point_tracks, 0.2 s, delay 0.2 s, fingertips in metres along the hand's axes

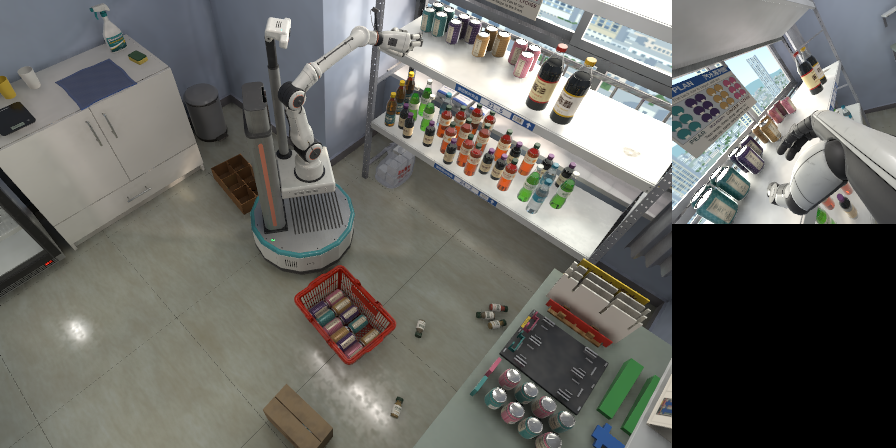R 362 -903 2056, 54 -42 72, 82 47 -34, 52, tips 21 30 176, 33 103 178, 9 103 178, -14 57 94, -31 55 84. Base. Camera 2333, 1 -59 -81
0: (399.7, 36.9, 1.969)
1: (404.0, 31.8, 2.069)
2: (417.2, 36.6, 2.044)
3 thumb: (0.021, 0.030, 0.176)
4 index: (0.033, 0.103, 0.178)
5 middle: (0.009, 0.103, 0.178)
6 ring: (-0.014, 0.057, 0.094)
7 little: (-0.031, 0.055, 0.084)
base: (0.000, 0.000, 0.000)

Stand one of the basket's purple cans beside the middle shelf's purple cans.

0: (401.9, 49.1, 1.961)
1: (405.2, 44.3, 2.068)
2: (422.0, 52.4, 2.034)
3 thumb: (0.021, 0.017, 0.176)
4 index: (0.033, 0.115, 0.178)
5 middle: (0.009, 0.116, 0.178)
7 little: (-0.030, 0.055, 0.084)
